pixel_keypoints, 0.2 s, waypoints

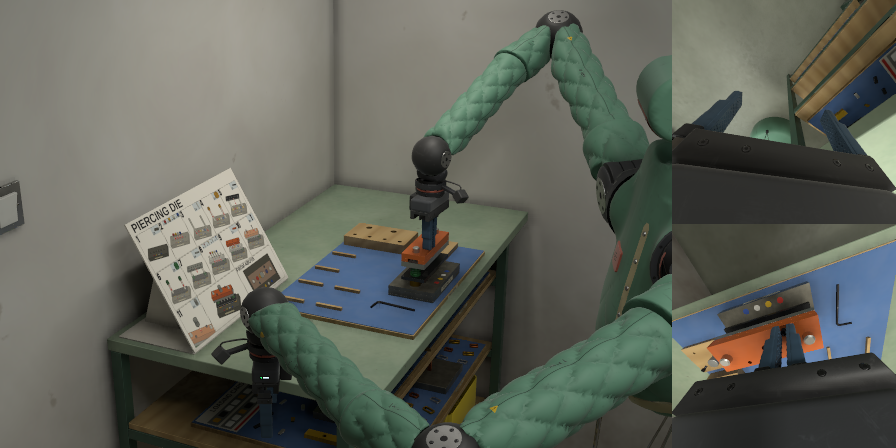R 213 44 2215, 1 94 35, -50 31 -81, 8. L -124 351 1792, 1 94 35, 0 -35 94, 110. Base. Camera 960, 0 -94 -35

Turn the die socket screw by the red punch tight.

R593453500595525497588528503 L430694500435753500430809500 B500500500
